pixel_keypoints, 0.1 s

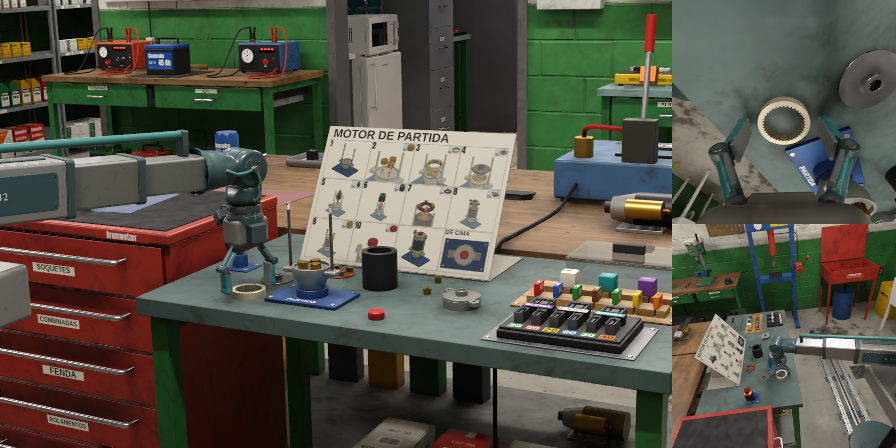R -165 117 2109, 3 97 22, 80 -16 58, 82. Base. Camera 1480, -3 -97 -22

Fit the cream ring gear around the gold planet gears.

R409499500398596506426587495 B500500500
